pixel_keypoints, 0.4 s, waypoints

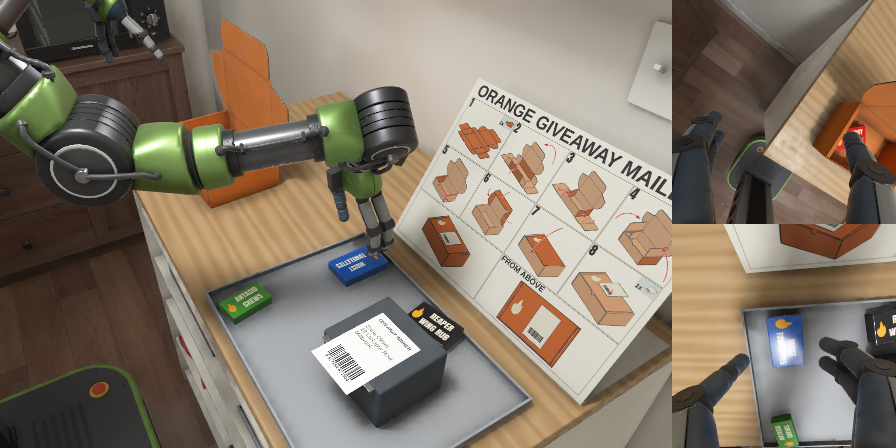R 38 8 860, 7 75 66, 53 53 -66, 76, tips 0 -47 145, 12 46 147, -12 46 147. L -442 -371 1187, 26 66 71, 87 16 -46, 126, tips 0 76 146, 12 -74 147, -12 -74 147. Base. Camera 624, 1 -79 -62

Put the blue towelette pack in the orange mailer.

R517459542506521535537568541t500502500i500498500m500498500 L268169501322246502277245499t500500500i500500500m500500500 B500500500
